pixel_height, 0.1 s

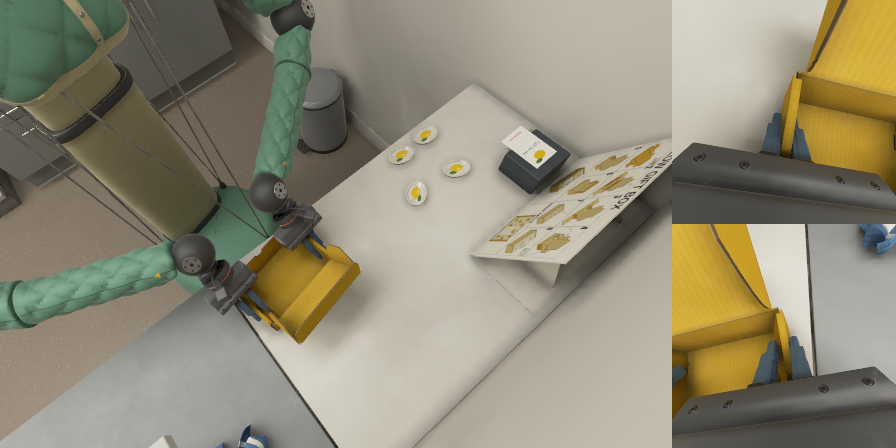R -265 909 213, 51 76 -41, -65 2 -76, 17. L -131 940 369, 47 79 -39, -64 1 -76, 9. Base. Camera 967, -9 90 43, 100 10 0

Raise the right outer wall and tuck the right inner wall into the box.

R259314040499501503493 L318252024497501497498 B500500500
